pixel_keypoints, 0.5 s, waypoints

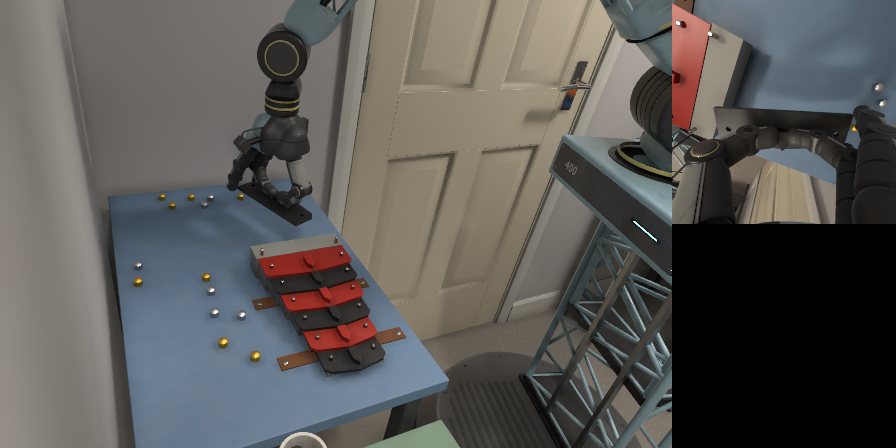R -116 -50 935, -12 84 54, -73 -44 52, 8, tips 0 -17 157, 30 99 175, 0 14 159, -30 94 176. Camera 555, 11 -83 -54

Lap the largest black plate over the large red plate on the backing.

R452389462449481463447472466t500509495i500501500m500486492r500500500
